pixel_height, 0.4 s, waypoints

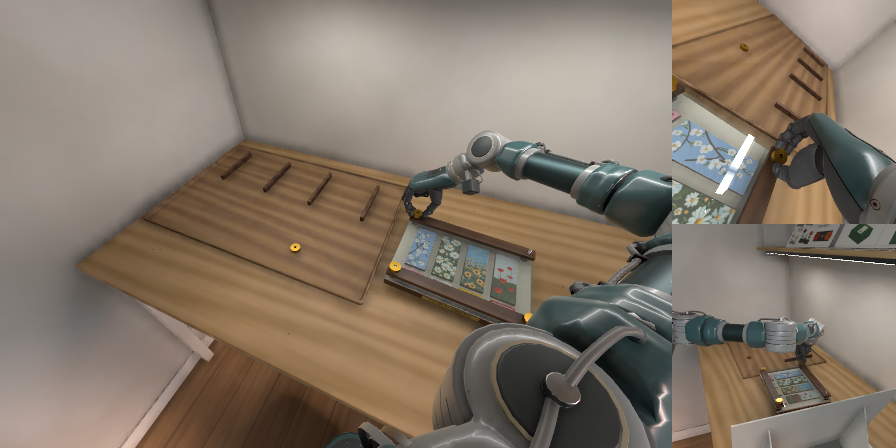R 217 487 511, 1 100 -1, -90 1 44, 17, tips 14 30 124, 24 63 125, 6 62 125, -10 42 56, -22 42 51. Base. Head -38 46. Camera 553, 0 72 69, 100 0 0

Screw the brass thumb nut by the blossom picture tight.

R417211066501568501485t503514496i498495498m501494497r499501499l500500499 B500500500
